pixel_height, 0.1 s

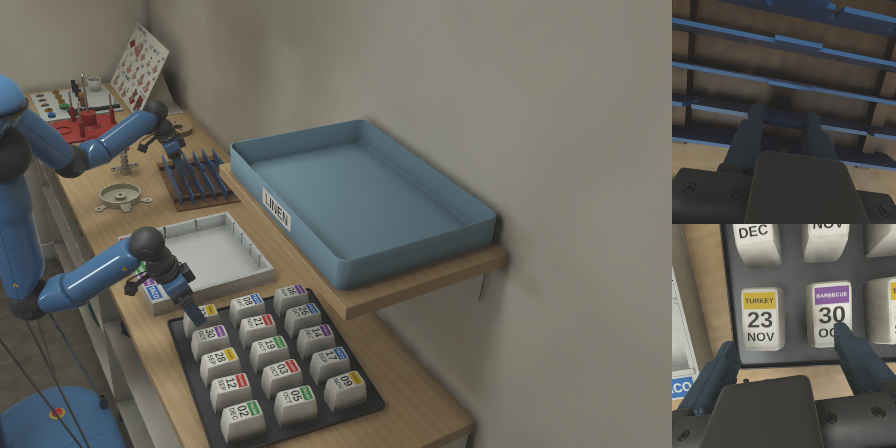R -281 1032 1220, 34 92 20, 50 0 -87, 94. L -457 1079 1984, 27 96 12, 40 0 -92, 39. Base. Camera 1141, 3 54 84, 100 -6 0

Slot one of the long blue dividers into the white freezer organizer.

R191306110 L180166070500500500492
